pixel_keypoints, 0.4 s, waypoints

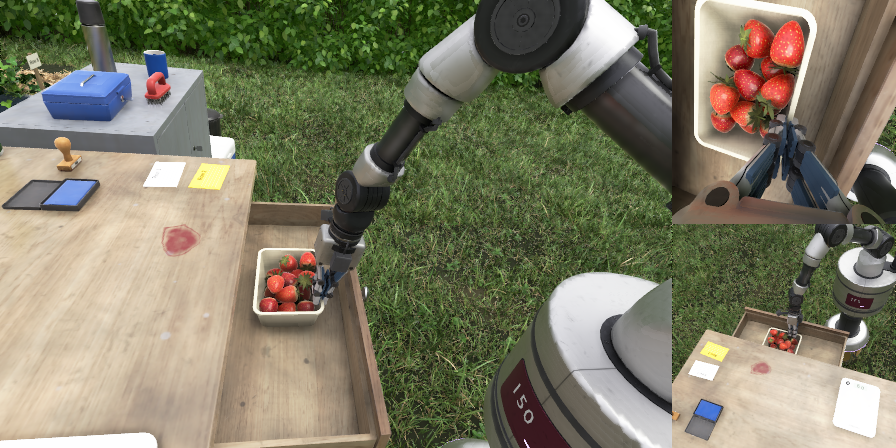R -33 143 751, -30 78 55, 95 18 27, 2. Camera 626, 11 -80 -59

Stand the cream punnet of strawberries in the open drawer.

R501536498476596496492599501
